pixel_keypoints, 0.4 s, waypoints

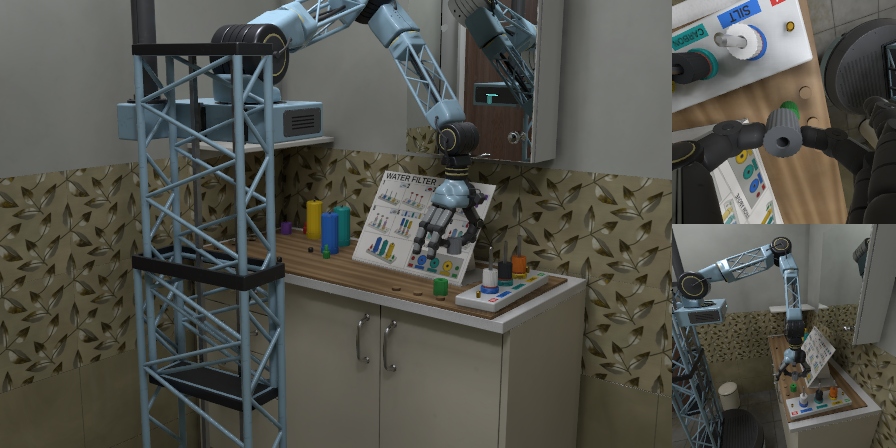R 306 56 2095, -1 98 20, -87 10 -49, 30, tips 0 -29 157, 30 94 176, 0 24 159, -30 95 176. Base. Camera 1493, 0 -98 -20

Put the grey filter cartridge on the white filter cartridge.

R656443472659511471648513474t500505498i500500500m500490496r500500500 B500500500
